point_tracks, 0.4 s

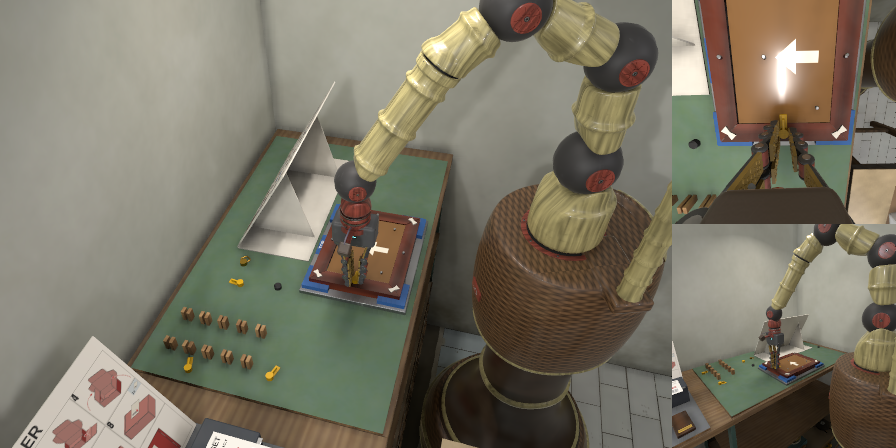R 44 117 1273, 3 72 69, 97 16 -20, 13. Base. Camera 1035, -3 -72 -69
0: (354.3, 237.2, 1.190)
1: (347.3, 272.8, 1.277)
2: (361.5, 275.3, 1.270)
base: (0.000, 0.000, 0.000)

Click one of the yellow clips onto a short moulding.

0: (354.8, 237.2, 1.190)
1: (345.4, 272.4, 1.277)
2: (364.0, 275.8, 1.268)
